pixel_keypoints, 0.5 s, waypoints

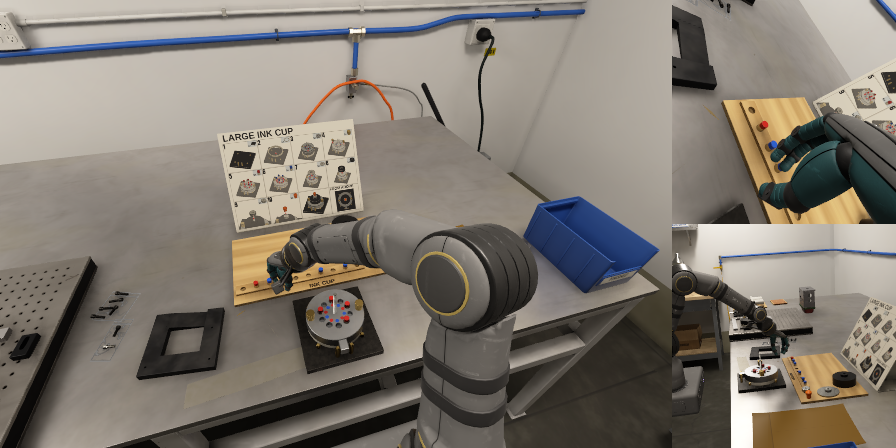R -124 137 730, 1 77 64, -68 -47 56, 22, tips 13 22 105, 20 56 105, 5 56 105. Base. Camera 661, 0 -76 -65

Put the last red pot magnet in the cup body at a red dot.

R412519582426575584415568566t500501500i500500500m500500500 B501500500
